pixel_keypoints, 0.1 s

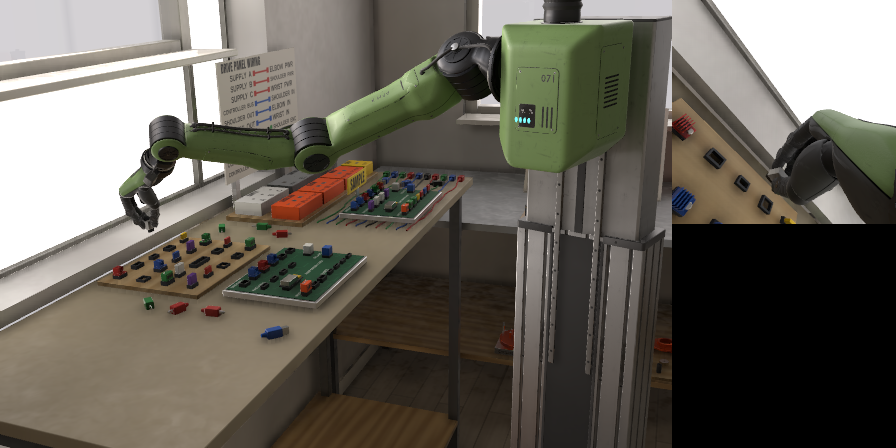R -385 -6 1584, 17 79 59, -92 -8 37, 4, tips 15 37 124, 24 57 125, 6 55 125, -10 42 57. Base. Camera 545, -4 -95 -30

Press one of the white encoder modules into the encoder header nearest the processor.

R294421499317494500310492499t502516494i499493497m499491496r500501499
